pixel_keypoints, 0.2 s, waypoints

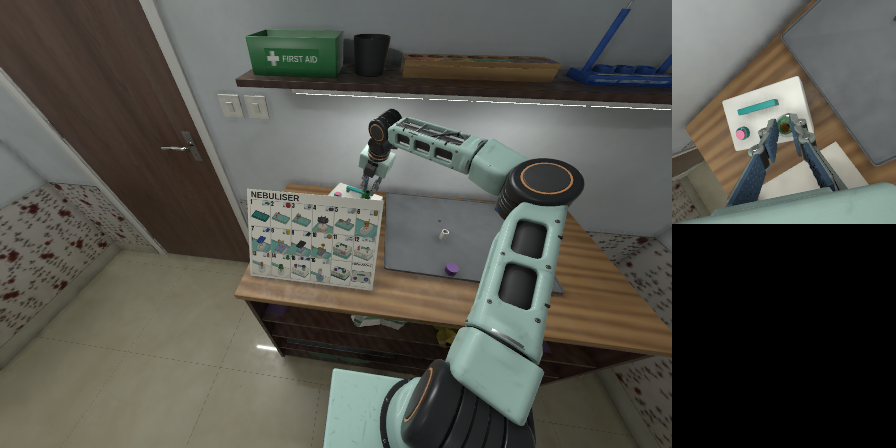R 123 -131 830, -2 43 90, 85 48 -21, 21. Base. Camera 689, 0 -69 -72

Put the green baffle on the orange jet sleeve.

R532412508528444502533447505 B500500500
